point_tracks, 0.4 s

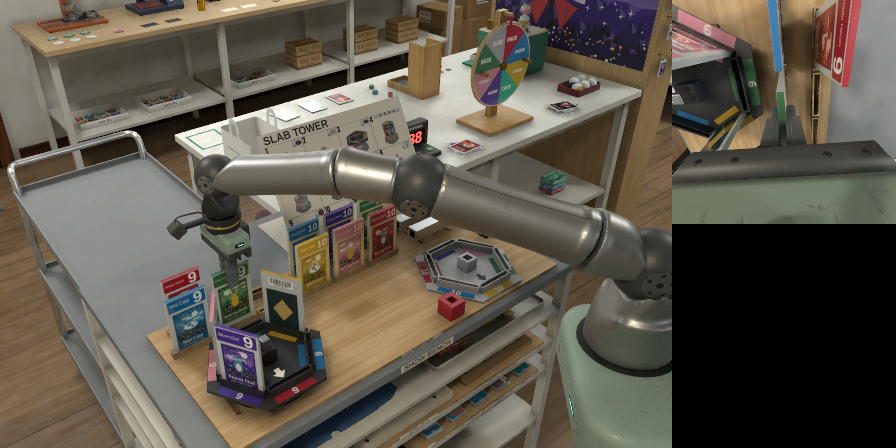R -203 106 1251, 2 85 53, -60 -41 68, 6. Base. Camera 1741, -2 -85 -53
0: (222.4, 225.2, 1.187)
1: (232.9, 281.1, 1.242)
2: (226.3, 274.8, 1.260)
base: (0.000, 0.000, 0.000)

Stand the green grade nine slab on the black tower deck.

0: (223.7, 210.1, 1.172)
1: (233.0, 266.9, 1.228)
2: (228.8, 261.8, 1.242)
